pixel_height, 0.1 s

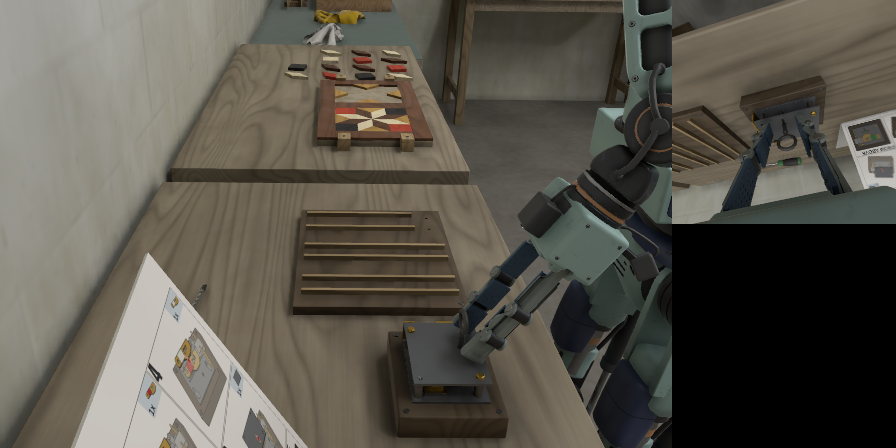R 164 438 603, -55 83 1, 1 1 -100, 43. Base. Camera 520, 1 46 89, 100 -1 0

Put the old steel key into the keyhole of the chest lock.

R476329081500500500501 B500500500
